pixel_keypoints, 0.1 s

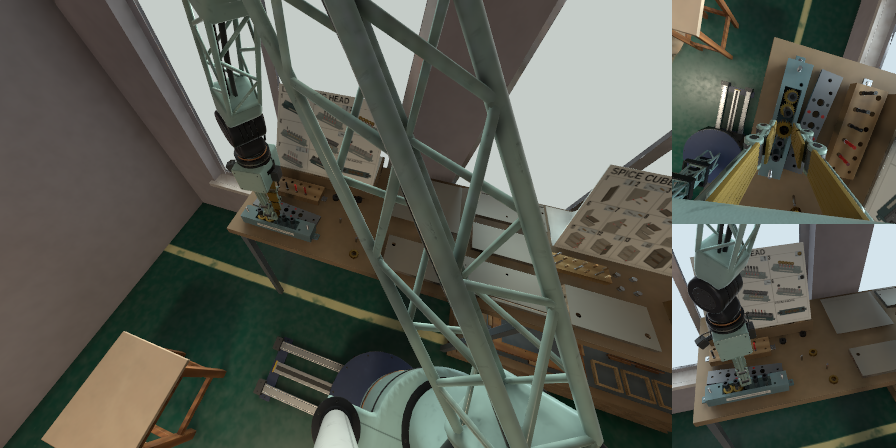R -216 -50 836, 0 53 85, 20 -83 52, 30. Base. Camera 781, 0 -55 -84

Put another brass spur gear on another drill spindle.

R431449522438485528440479510 B500500500
